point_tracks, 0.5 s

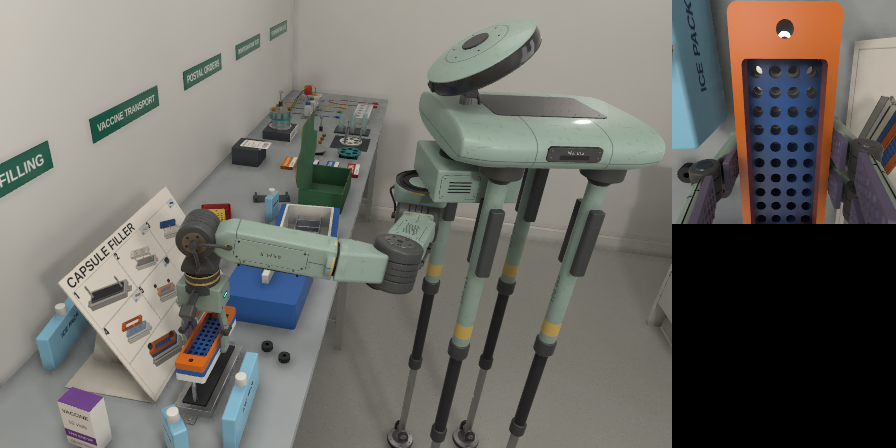R -255 231 1025, -6 87 48, -98 -13 12, 55. Base. Camera 820, 6 -87 -48
0: (202.7, 290.3, 0.968)
1: (224.9, 342.4, 1.021)
2: (188.5, 336.5, 1.030)
base: (0.000, 0.000, 0.000)

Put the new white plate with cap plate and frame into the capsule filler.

0: (202.9, 292.9, 0.972)
1: (222.5, 344.1, 1.026)
2: (191.3, 339.2, 1.033)
